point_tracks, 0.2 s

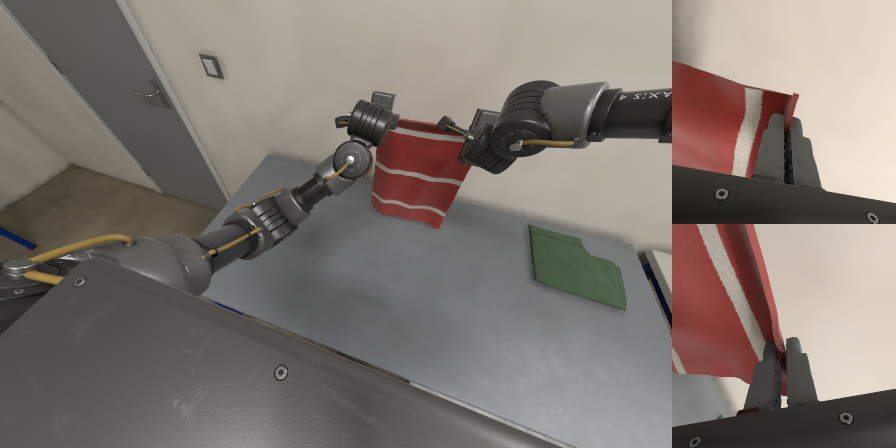R 347 -233 606, 32 -46 83, 13 -84 -52, 7. L 133 -296 652, 31 -46 83, 14 -84 -52, 3. Base. Head 20 54. Camera 1626, 0 -58 -81
0: (480.6, 139.2, 0.507)
1: (469.4, 136.4, 0.613)
2: (473.9, 125.4, 0.599)
10: (376.3, 118.8, 0.552)
11: (384.7, 110.0, 0.646)
12: (382.6, 119.1, 0.658)
base: (0.000, 0.000, 0.000)
head: (0.350, 0.948)

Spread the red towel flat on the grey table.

0: (480.6, 139.2, 0.507)
1: (469.4, 136.6, 0.614)
2: (474.1, 125.1, 0.599)
10: (376.2, 118.7, 0.552)
11: (384.6, 110.3, 0.647)
12: (382.7, 118.7, 0.658)
head: (0.347, 0.948)
